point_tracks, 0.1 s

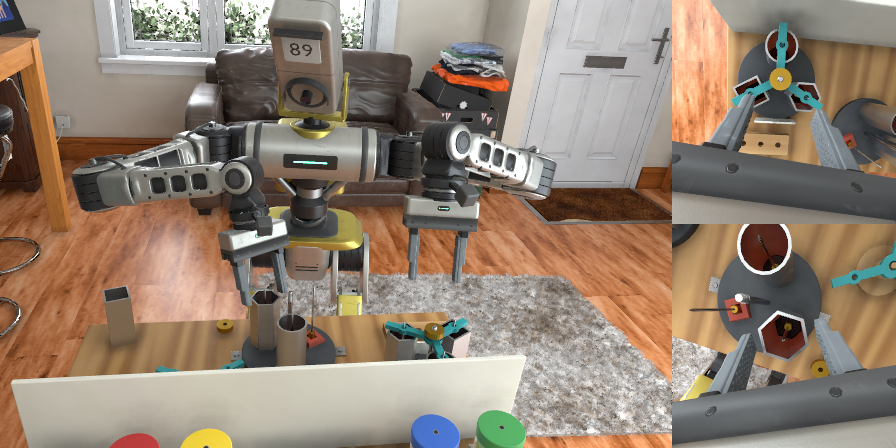R -127 120 962, 15 97 20, -78 24 -57, 62. L 158 79 873, -6 99 12, -100 -6 -2, 60. Base. Camera 675, 6 -89 -45
0: (250.8, 225.4, 0.937)
1: (282.5, 283.9, 0.985)
2: (242.8, 298.4, 0.938)
10: (440.3, 197.5, 0.858)
11: (409.0, 270.6, 0.872)
12: (458.3, 273.5, 0.874)
base: (0.000, 0.000, 0.000)

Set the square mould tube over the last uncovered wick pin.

0: (236.5, 207.3, 0.922)
1: (269.0, 268.1, 0.969)
2: (227.5, 281.5, 0.923)
10: (440.2, 197.5, 0.858)
11: (409.0, 270.5, 0.872)
12: (458.2, 273.5, 0.874)
